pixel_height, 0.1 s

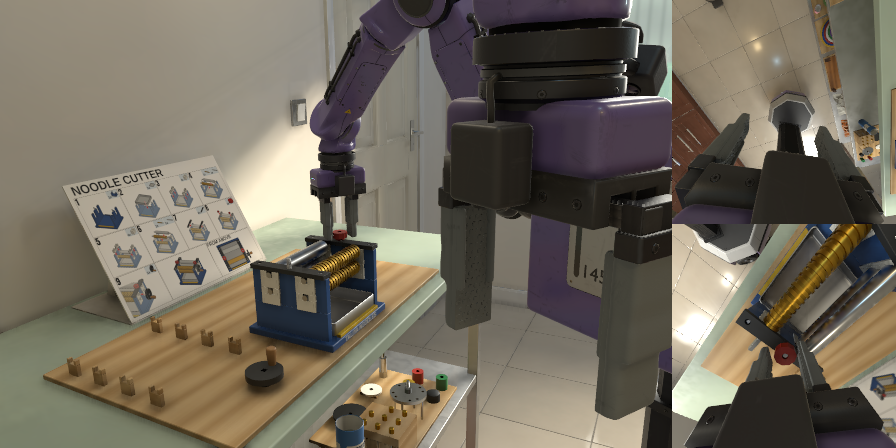R -5 294 1040, 0 100 0, -93 0 -36, 38. L 99 138 268, 0 100 0, -46 0 89, 94. Base. Camera 456, -1 26 97, 100 4 0

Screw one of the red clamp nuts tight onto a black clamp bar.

R339230162500511500500 L535337318 B500500500
